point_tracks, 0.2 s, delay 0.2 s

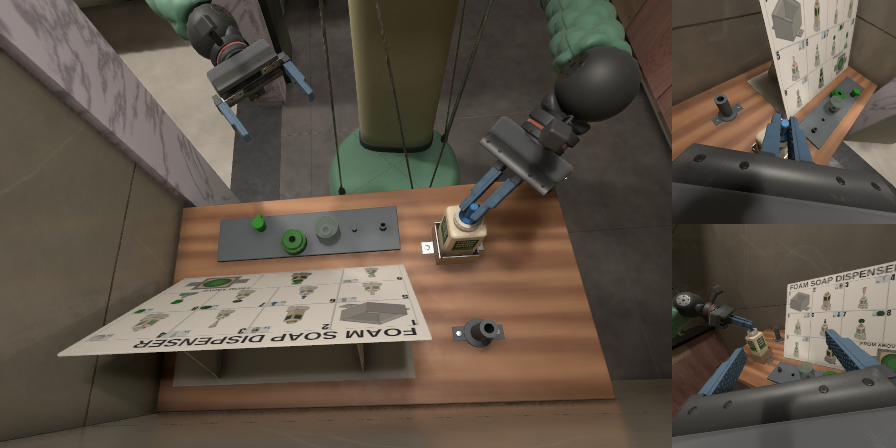R -94 -176 583, 58 76 -30, -81 57 -12, 110. L 202 -23 542, -57 71 41, -62 -70 36, 11. Camera 690, -12 -37 -92
0: (237.6, 63.6, 0.619)
1: (309.1, 89.7, 0.591)
2: (240.6, 133.7, 0.575)
10: (537.7, 141.7, 0.493)
11: (464.9, 200.1, 0.548)
12: (480.6, 214.5, 0.537)

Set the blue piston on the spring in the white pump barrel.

0: (237.5, 63.6, 0.619)
1: (309.1, 89.7, 0.591)
2: (240.6, 133.7, 0.575)
10: (535.2, 144.6, 0.498)
11: (464.0, 202.7, 0.552)
12: (478.3, 215.9, 0.542)
